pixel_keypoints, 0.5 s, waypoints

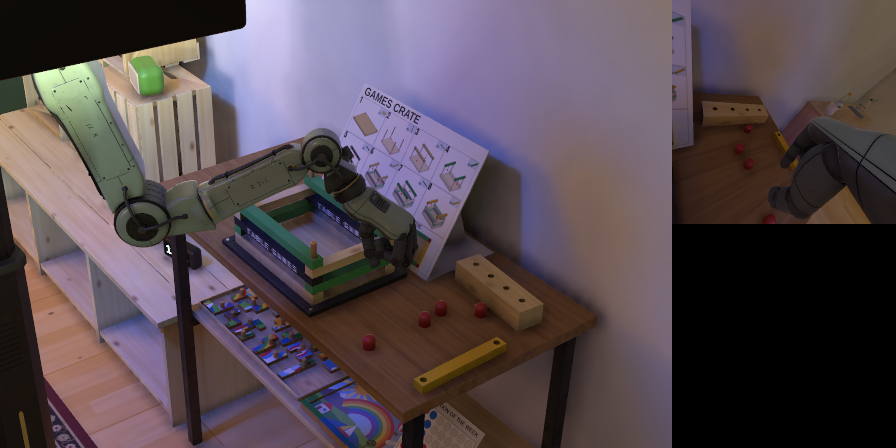R 99 72 2048, 1 83 55, 94 18 -29, 18, tips 19 30 148, 20 83 150, 8 52 89, -13 48 79. Base. Camera 1289, 0 -85 -52

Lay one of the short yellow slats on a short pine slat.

R618605473615670481631687472t500500500i500500500m500500500r500500499 B500500500
